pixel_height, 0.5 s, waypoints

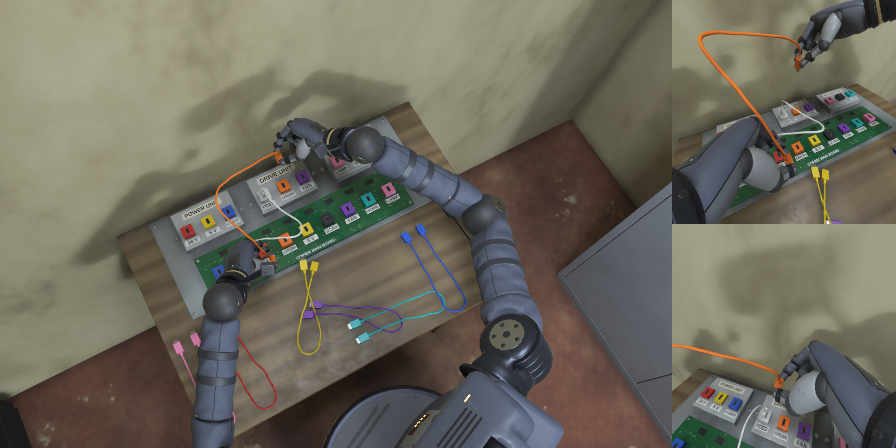R -86 1265 633, -58 79 -21, -48 -12 87, 3, tips 15 34 124, 16 59 125, 7 45 62, -10 43 55, -22 42 50. L -107 1342 420, 51 84 17, 39 -5 -92, 4, tips 18 -33 124, 17 -59 125, 6 -45 62, -10 -43 56, -22 -42 51. Base. Camera 1489, 2 94 35, 100 -3 0

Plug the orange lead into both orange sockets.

R283171119492507492497t505532485i506468483m500500500r500499500l501499500 L267253146505491500496t502466484i506533482m500500500r500500500l500500500 B500500500
